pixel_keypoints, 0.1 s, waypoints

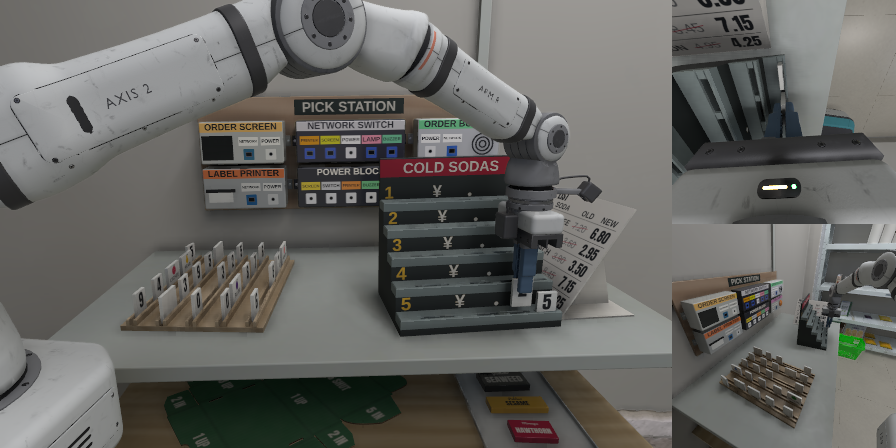R 291 93 699, 1 97 24, 10 23 -97, 4. Camera 337, -1 -97 -24

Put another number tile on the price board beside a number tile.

R690484502680592499686598505
